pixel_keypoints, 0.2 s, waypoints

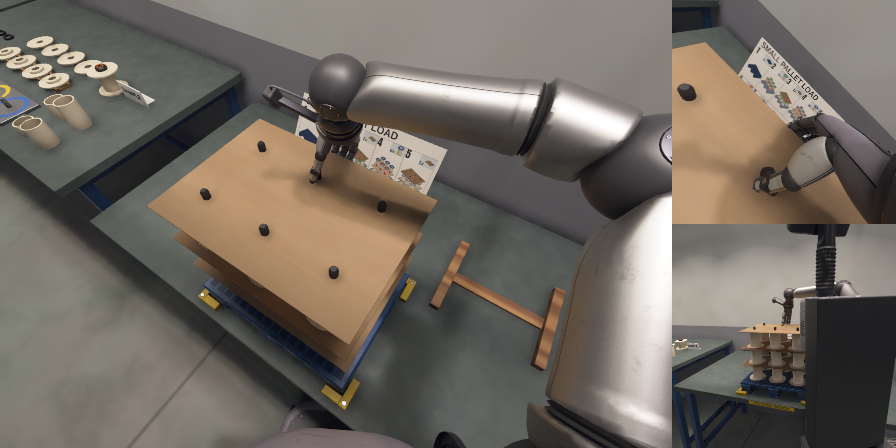R -19 -100 540, -32 64 70, 45 -54 71, 63, tips 13 1 105, 18 80 104, 4 73 106, -11 74 102. Base. Camera 756, 0 -57 -82

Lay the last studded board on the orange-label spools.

R512323500476432496500401503t500498500i500502500m500502500r500502500 B500500500
